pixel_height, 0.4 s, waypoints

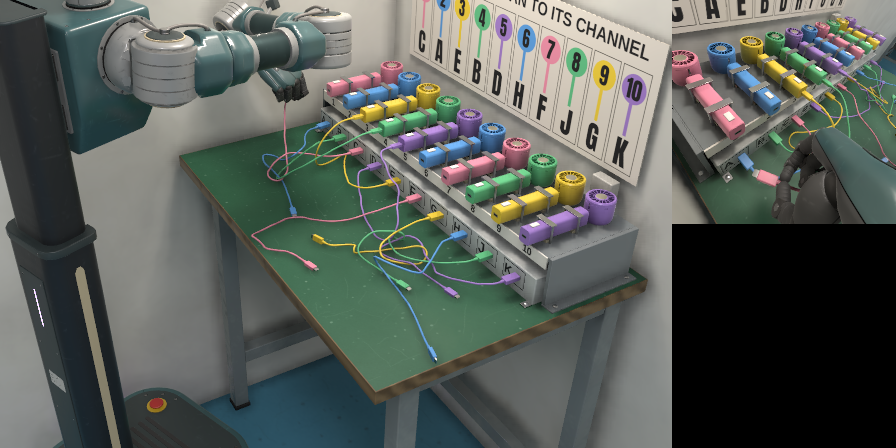R -99 770 1687, 10 92 39, 81 15 -57, 0, tips 17 39 107, 19 53 108, 7 45 63, -10 42 56, -22 42 51. Base. Camera 892, 0 55 83, 100 0 0

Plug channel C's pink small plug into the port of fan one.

R302097118498526501500t501511493i502489493m500501499r500501499l500501499 B500500500
